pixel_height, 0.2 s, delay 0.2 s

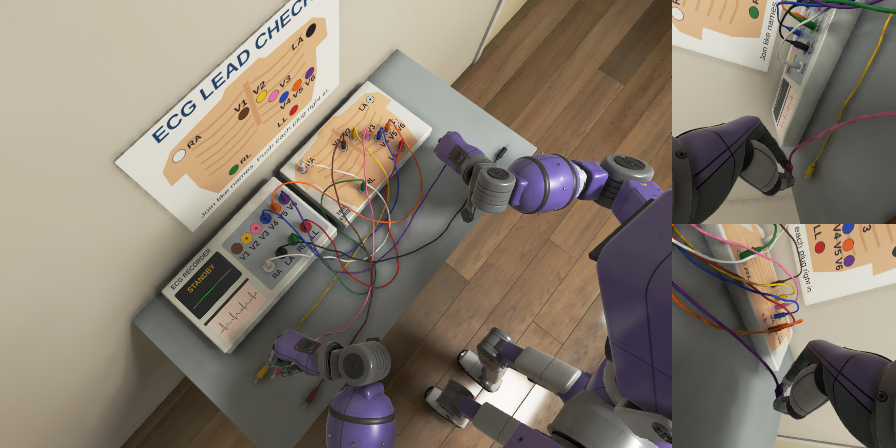R 269 977 474, 35 77 53, -79 -6 62, 1, tips 14 35 125, 16 57 126, 6 45 64, -10 43 57. L -118 970 -5, -46 78 -43, 74 7 -66, 1, tips 14 -35 124, 16 -57 126, 6 -45 64, -10 -43 57. Base. Camera 1054, -1 96 29, 100 1 0

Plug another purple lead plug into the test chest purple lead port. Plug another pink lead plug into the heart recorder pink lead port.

R447129130471499521499t501510497i501491497m500500499r500500499 L269329143526500475499t501490497i501511496m500500499r500499499 B500500500
